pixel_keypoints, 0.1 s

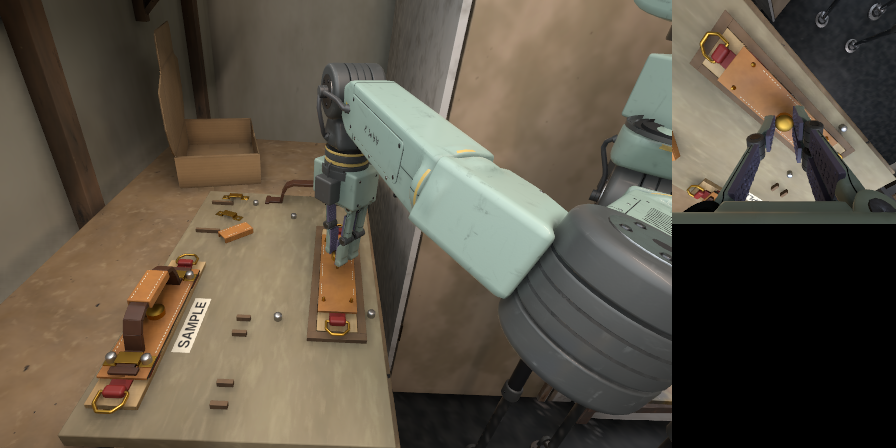R 6 38 606, -6 84 53, 71 41 -57, 22. Base. Camera 436, 6 -84 -53

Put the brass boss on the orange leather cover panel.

R507445512498537500507545521
